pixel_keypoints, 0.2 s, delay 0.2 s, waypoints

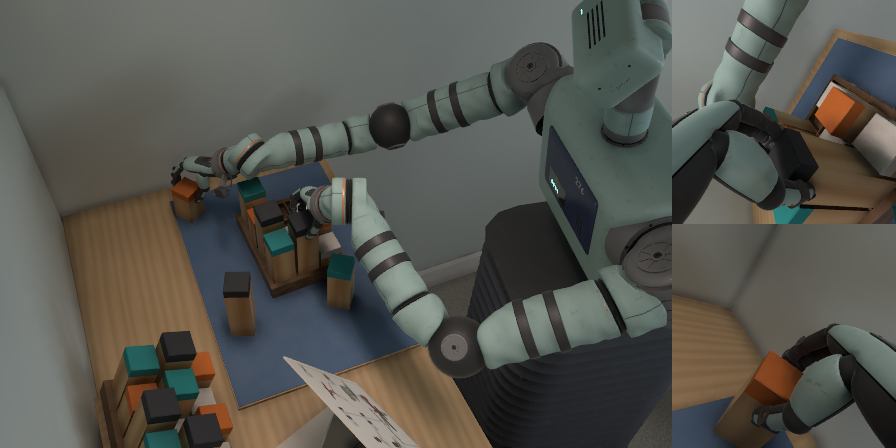R -315 -70 1475, -38 64 67, -81 -59 10, 40, tips 12 11 105, 17 64 105, 3 64 106. L -60 -1 1307, -31 63 71, 40 76 -51, 39, tips 12 -13 104, 18 -64 105, 3 -65 105. Base. Camera 1144, 1 -66 -75

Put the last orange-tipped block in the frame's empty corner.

R368386498362455499344435498t502530492i500481496m500489498 L486433500471512503462484497t501491499i500506499m500503500 B500500500
